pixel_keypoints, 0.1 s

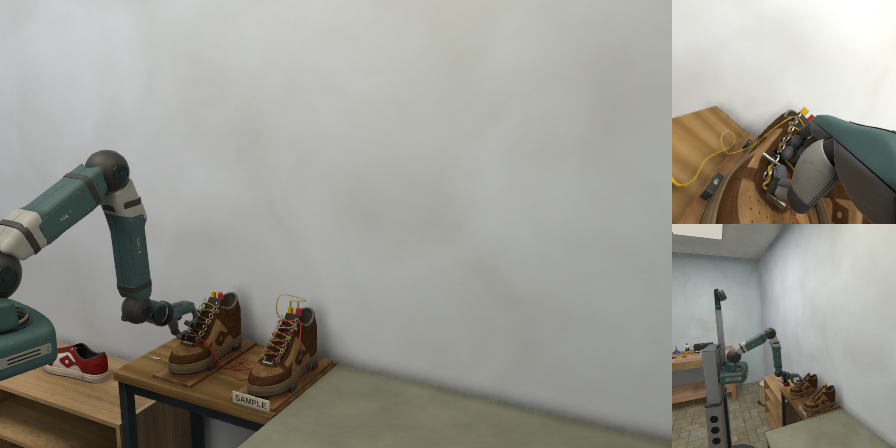R -398 298 1924, 25 78 57, 47 -62 63, 4, tips 18 33 107, 18 61 108, 6 43 74. Camera 876, 0 -97 -25

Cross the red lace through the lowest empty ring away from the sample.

R332611496348661497354648500t500500500m500500500
